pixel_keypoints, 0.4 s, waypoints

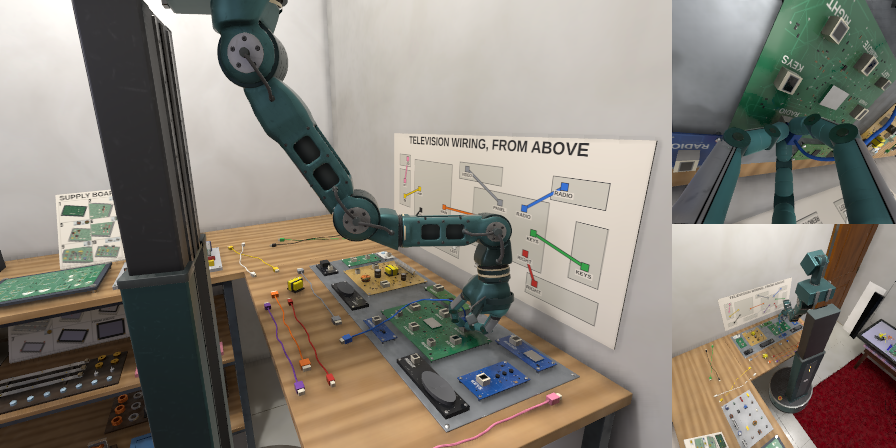R 302 227 803, -11 73 67, -34 -66 67, 6, tips 0 -3 150, 13 8 150, -13 8 150. Base. Camera 1294, -5 -96 -28

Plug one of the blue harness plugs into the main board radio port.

R651602503633654506628642500t500501500i494496497m506497497 B500500500
